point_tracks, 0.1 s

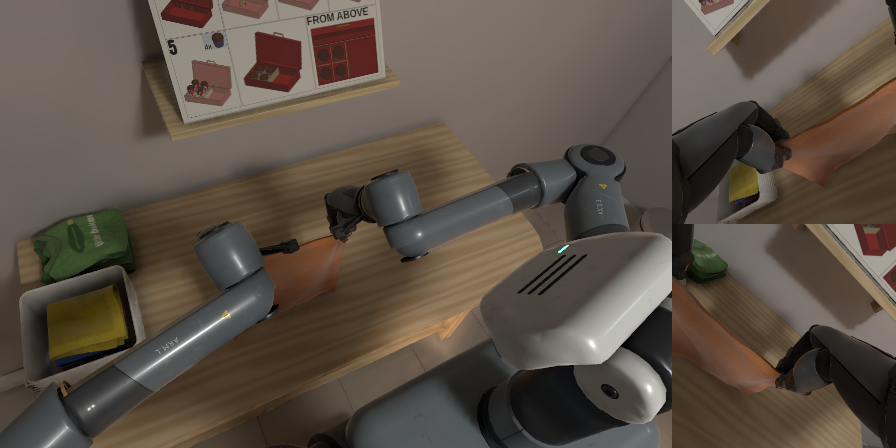R 8 16 865, -6 64 77, -48 -69 54, 0, tips 13 38 124, 24 50 125, 6 53 126, -13 47 121. L -183 78 796, -5 62 78, 45 71 -54, 0, tips 16 -45 121, 24 -57 125, 6 -55 123, -13 -51 121. Base. Camera 1757, 10 -58 -81
0: (343.5, 187.9, 0.773)
1: (341.5, 234.9, 0.860)
2: (336.5, 227.6, 0.870)
3: (0.013, 0.038, 0.124)
4: (0.024, 0.050, 0.125)
5: (0.006, 0.053, 0.126)
6: (-0.013, 0.047, 0.121)
10: (222.7, 224.9, 0.702)
11: (234.2, 271.0, 0.791)
12: (230.6, 262.3, 0.801)
13: (0.016, -0.045, 0.121)
14: (0.024, -0.057, 0.125)
15: (0.006, -0.055, 0.123)
16: (-0.013, -0.051, 0.121)
base: (0.000, 0.000, 0.000)

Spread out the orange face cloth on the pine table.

0: (344.1, 188.5, 0.774)
1: (341.8, 235.5, 0.861)
2: (337.0, 228.1, 0.872)
3: (0.022, 0.079, 0.103)
4: (0.022, 0.028, 0.114)
5: (0.006, 0.037, 0.119)
6: (-0.013, 0.048, 0.120)
10: (223.7, 224.6, 0.701)
11: (233.9, 270.9, 0.789)
12: (230.1, 262.3, 0.800)
13: (0.022, -0.072, 0.106)
14: (0.022, -0.035, 0.115)
15: (0.006, -0.048, 0.120)
